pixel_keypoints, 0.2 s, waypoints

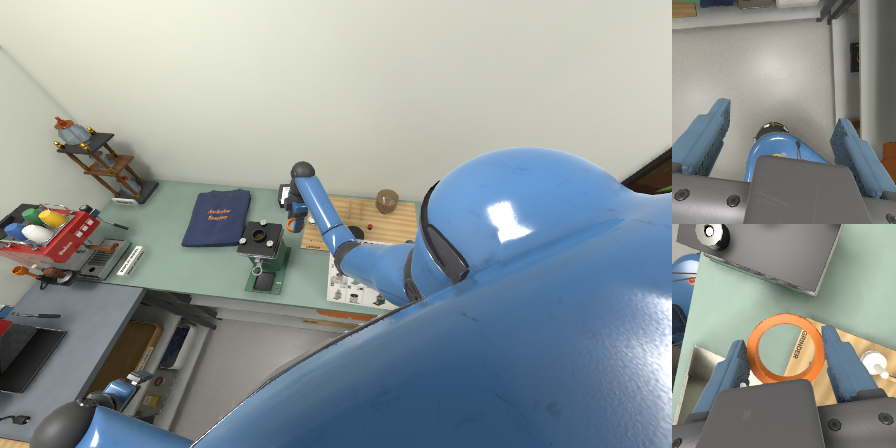R -162 -5 868, -25 71 66, -40 -69 60, 67. L -518 437 560, -32 44 84, 37 -76 54, 94. Base. Head -38 55. Camera 1741, 0 -57 -82

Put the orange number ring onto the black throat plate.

R448458452448507460443486454 L267778500 B500500500
